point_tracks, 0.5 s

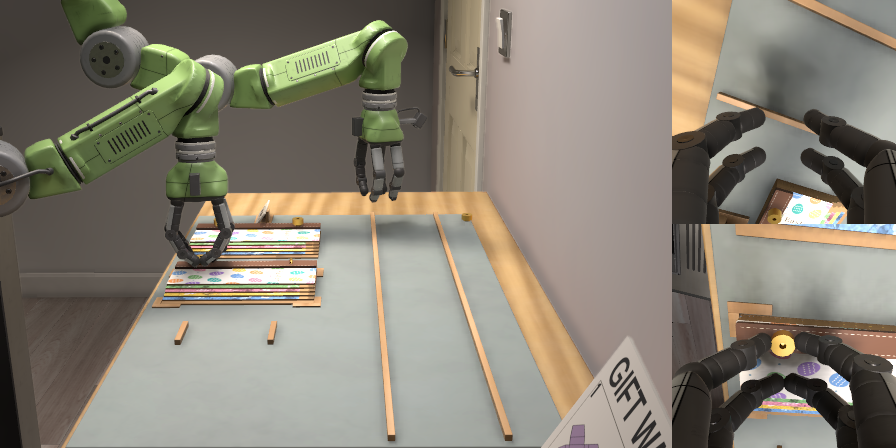R -208 49 1323, 2 98 20, 100 -3 8, 17, tips 18 -17 147, 18 16 147, -18 7 144, -18 -8 144. L 77 -61 1549, 1 95 30, 33 28 -90, 30, tips 18 23 147, 18 -23 147, -18 -23 147, -18 23 146. Base. Camera 1289, -1 -95 -30
0: (196.1, 178.0, 1.299)
1: (187.8, 255.5, 1.321)
2: (211.9, 254.6, 1.325)
3: (0.018, -0.017, 0.147)
4: (0.018, 0.016, 0.147)
5: (-0.018, 0.007, 0.144)
6: (-0.018, -0.008, 0.144)
10: (378.1, 123.4, 1.513)
11: (382.7, 192.6, 1.526)
12: (372.5, 185.9, 1.571)
13: (0.018, 0.023, 0.147)
14: (0.018, -0.023, 0.147)
15: (-0.018, -0.023, 0.147)
16: (-0.018, 0.023, 0.146)
base: (0.000, 0.000, 0.000)

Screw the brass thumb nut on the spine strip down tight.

0: (195.7, 175.2, 1.297)
1: (181.8, 253.1, 1.319)
2: (217.1, 251.8, 1.324)
3: (0.018, -0.025, 0.147)
4: (0.018, 0.024, 0.146)
5: (-0.018, 0.022, 0.147)
6: (-0.018, -0.022, 0.146)
10: (378.0, 123.6, 1.513)
11: (382.7, 192.8, 1.526)
12: (372.4, 186.0, 1.571)
